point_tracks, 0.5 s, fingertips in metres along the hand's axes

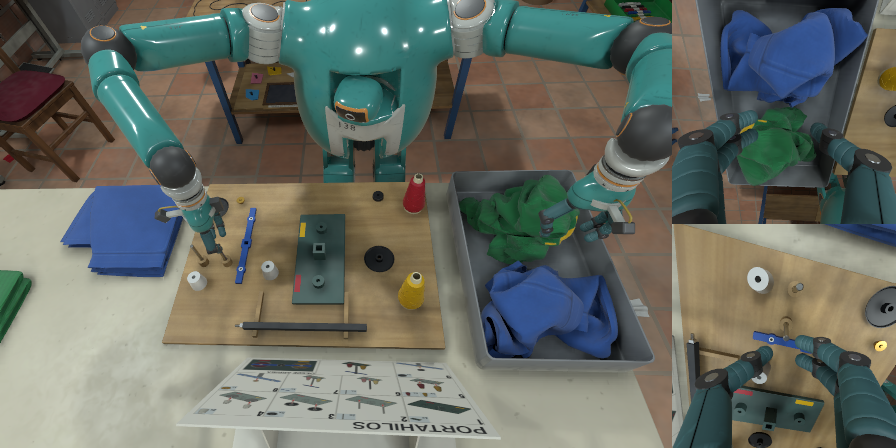R -268 37 818, 6 57 82, -24 -79 57, 24, tips 0 -21 145, 12 20 147, -12 20 147. L 427 12 667, 6 56 83, -100 1 7, 58, tips 0 38 145, 12 -37 147, -12 -37 147. Base. Camera 1622, -6 -56 -83
0: (196.6, 206.9, 0.720)
1: (216.8, 247.3, 0.806)
2: (215.7, 231.5, 0.831)
3 thumb: (0.000, -0.021, 0.145)
4 index: (0.012, 0.020, 0.147)
5 middle: (-0.012, 0.020, 0.147)
10: (603.1, 188.2, 0.568)
11: (545.2, 229.9, 0.670)
12: (589.4, 229.7, 0.665)
13 thumb: (0.000, 0.038, 0.145)
14 index: (0.012, -0.037, 0.147)
15 middle: (-0.012, -0.037, 0.147)
base: (0.000, 0.000, 0.000)

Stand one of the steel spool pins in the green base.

0: (203.5, 216.9, 0.754)
1: (222.2, 254.8, 0.840)
2: (220.9, 239.2, 0.865)
4 index: (0.012, 0.020, 0.146)
5 middle: (-0.012, 0.020, 0.146)
10: (602.9, 188.3, 0.568)
11: (545.0, 230.0, 0.670)
12: (589.3, 229.7, 0.665)
